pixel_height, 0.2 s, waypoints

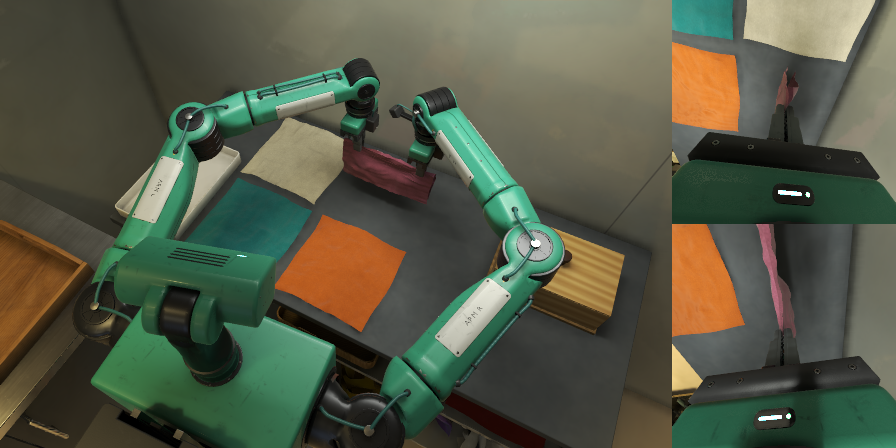R 200 949 776, 0 100 0, 48 0 88, 2. L 50 949 861, 1 100 -1, 47 0 88, 2. Base. Camera 1132, -1 84 55, 100 1 0

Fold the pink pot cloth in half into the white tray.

R420169183500500500501 L358144183500500500501 B500500500
